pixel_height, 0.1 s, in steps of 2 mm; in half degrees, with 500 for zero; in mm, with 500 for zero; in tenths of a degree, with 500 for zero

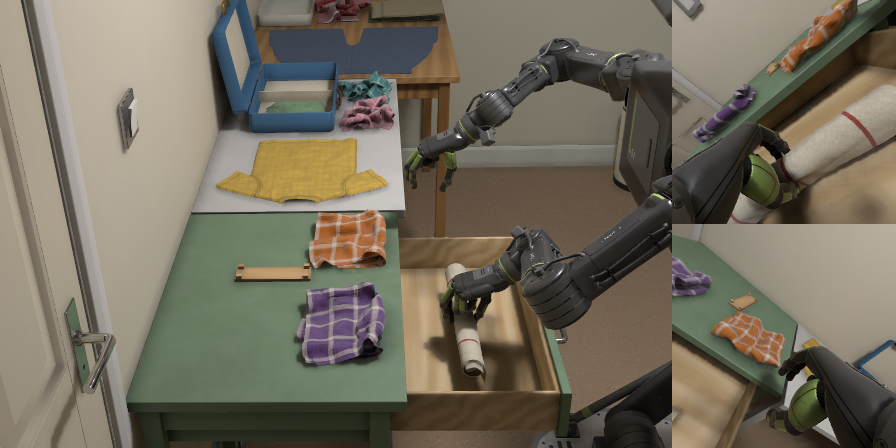R 178 942 1815, -18 98 1, -98 -18 4, 50, tips 15 14 125, 23 79 125, 6 80 125, -10 40 66, -21 39 60. L 224 1106 1536, -20 98 0, 98 20 -3, 33, tips 15 -19 125, 24 -67 126, 6 -67 126, -10 -43 56, -22 -42 51. Base. Camera 1828, -2 50 87, 100 3 0

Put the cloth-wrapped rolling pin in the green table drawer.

R428183443500500500501t500500500i500500500m500500500r500501499l500500500 L471320355500500488485t502475494i499512497m499511496r501500500l500500500
